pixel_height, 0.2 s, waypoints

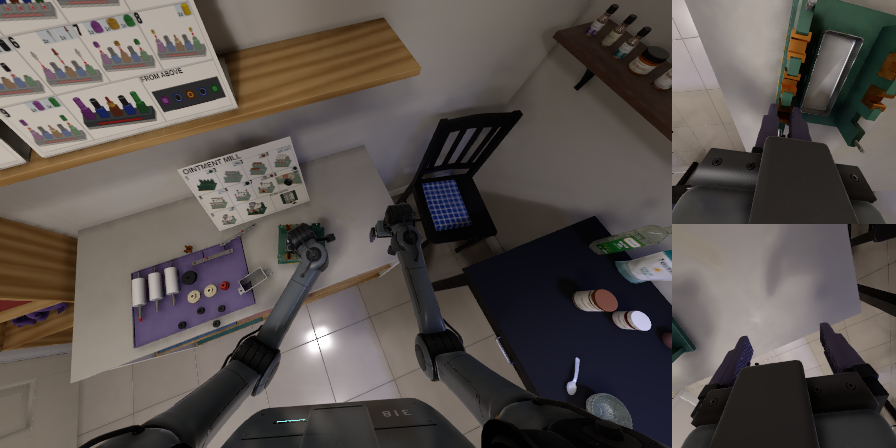R 189 823 265, 0 100 0, 100 0 6, 94. L -101 841 205, 0 100 0, -7 0 100, 18. Base. Camera 939, 0 93 36, 100 0 0

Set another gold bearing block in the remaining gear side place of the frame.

R384236117 L309253089500500500513 B500500500
